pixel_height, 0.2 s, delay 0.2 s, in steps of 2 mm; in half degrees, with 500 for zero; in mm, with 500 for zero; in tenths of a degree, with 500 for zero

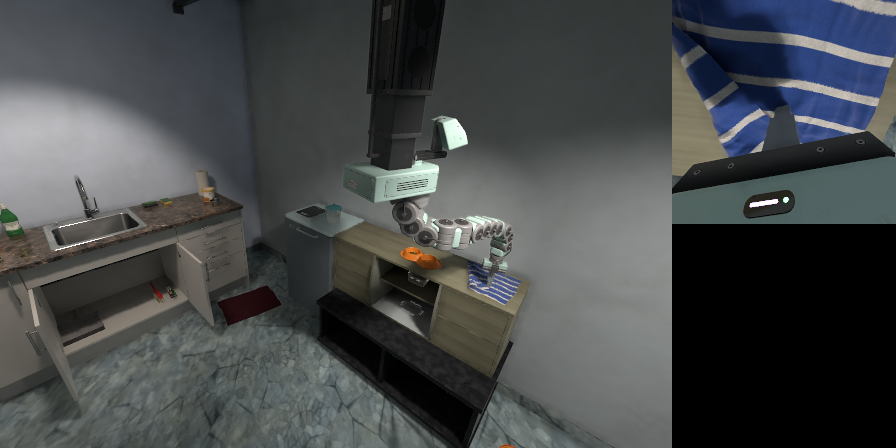R 865 933 1305, -1 100 0, 92 0 -38, 0. Base. Camera 1848, 1 41 91, 100 -3 0

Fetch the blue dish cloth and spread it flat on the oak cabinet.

R480281457499500501500 B500500500
